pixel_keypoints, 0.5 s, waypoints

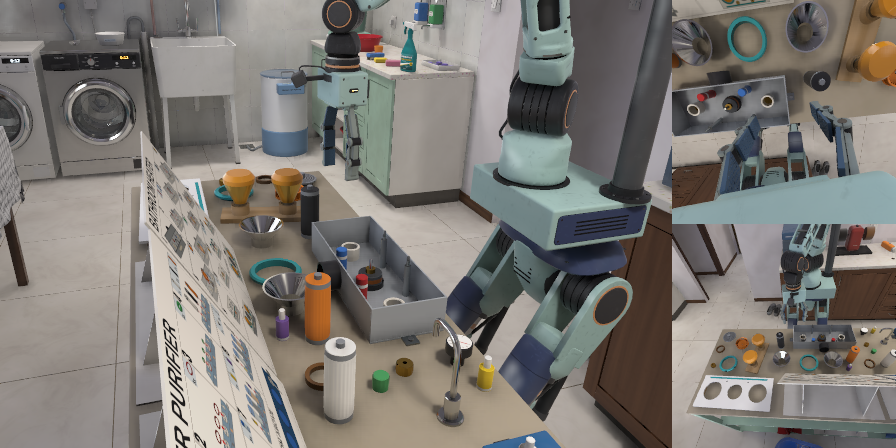R 8 -118 1126, -2 91 40, -44 -37 82, 89. Base. Camera 1361, 2 -91 -41

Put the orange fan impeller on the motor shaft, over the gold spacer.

R474293632484383633464364623 B500500500
